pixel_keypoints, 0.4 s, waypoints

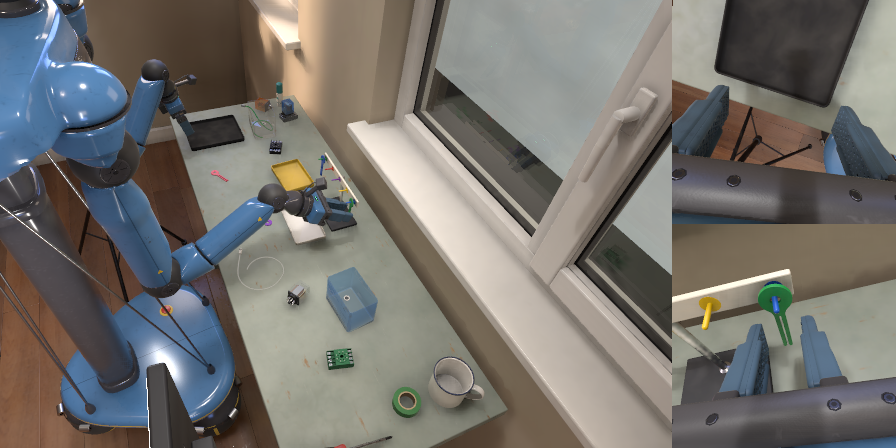R 23 -34 1270, 81 14 57, 34 69 -64, 32. L -514 -348 1543, 7 43 90, 48 78 -41, 94. Base. Camera 1007, 6 -69 -72

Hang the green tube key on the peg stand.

R462470489 L334309500
